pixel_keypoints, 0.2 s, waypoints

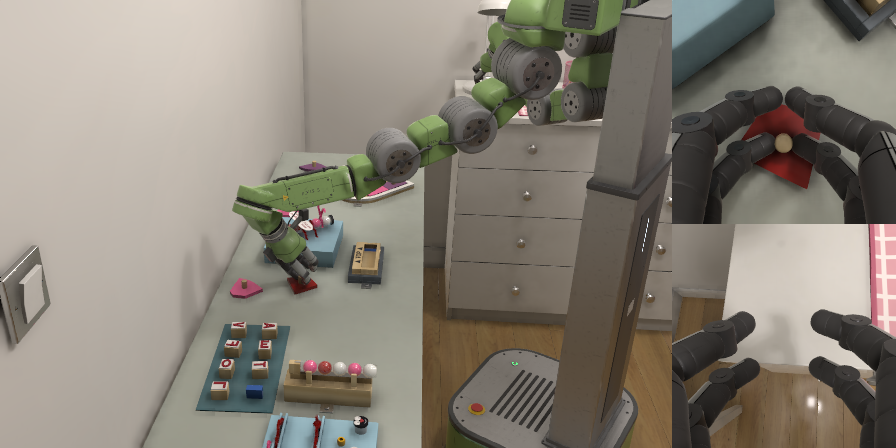R 506 -471 2433, 2 39 92, 100 1 -3, 35, tips 18 -26 146, 18 26 146, -18 26 147, -18 -26 147. L -72 109 1696, 38 60 70, 68 32 -66, 1, tips 18 8 147, 18 -9 147, -18 -13 147, -18 13 147. Base. Camera 899, -1 -89 -45

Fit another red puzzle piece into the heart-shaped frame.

R658254500644286500658286500t500500500i500500500m500500500r500500500 L445521498470569500466566498t500496498i500505497m500507498r500493498 B500500500
